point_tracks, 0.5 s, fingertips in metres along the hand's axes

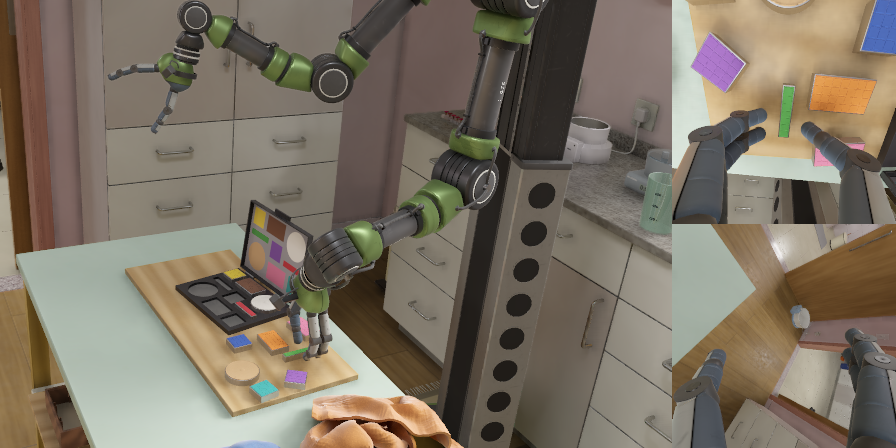R -458 -281 1811, -81 57 11, -58 -78 -23, 126, tips 0 -75 146, 12 74 147, -12 74 147. L -58 229 1506, -9 91 41, -53 -39 75, 38, tips 0 28 145, 12 -27 147, -12 -27 147. Camera 871, 9 -91 -41
0: (176.7, 69.2, 1.798)
1: (155.5, 126.1, 1.828)
2: (114.7, 74.0, 1.794)
3 thumb: (0.000, -0.075, 0.146)
4 index: (0.012, 0.074, 0.147)
5 middle: (-0.012, 0.074, 0.147)
10: (309.2, 288.2, 1.456)
11: (296.9, 335.6, 1.527)
12: (312.0, 351.0, 1.484)
13 thumb: (0.000, 0.028, 0.145)
14 index: (0.012, -0.027, 0.147)
15 middle: (-0.012, -0.027, 0.147)

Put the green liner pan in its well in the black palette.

0: (176.6, 69.3, 1.798)
1: (155.4, 126.1, 1.828)
2: (114.6, 74.1, 1.794)
10: (309.0, 291.6, 1.460)
11: (298.9, 341.0, 1.525)
12: (309.5, 351.9, 1.494)
13 thumb: (0.000, 0.020, 0.145)
14 index: (0.012, -0.016, 0.147)
15 middle: (-0.012, -0.018, 0.147)
